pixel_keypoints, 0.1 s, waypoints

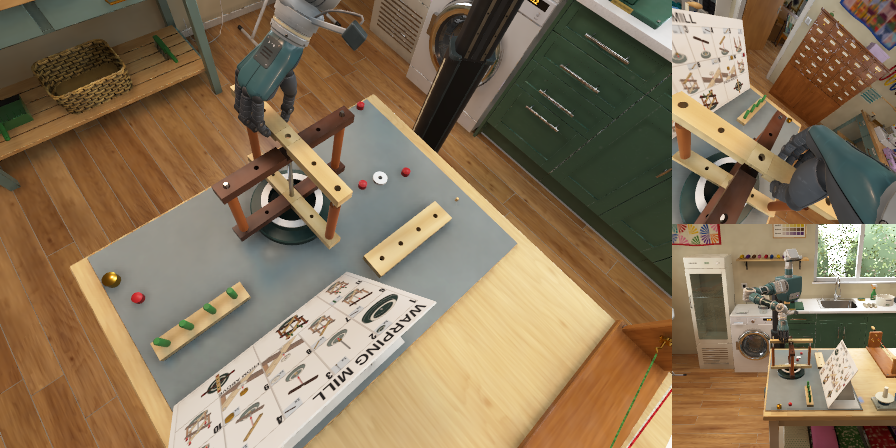R -108 -177 568, -7 45 89, -74 58 -35, 27, tips 15 26 124, 21 67 126, 4 68 125, -12 67 122, -28 65 110. Base. Camera 726, 9 -41 -91

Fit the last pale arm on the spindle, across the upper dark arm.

R430254498445341494431354503t500522494i499487496m500495498r500496499l500500500 B500499500
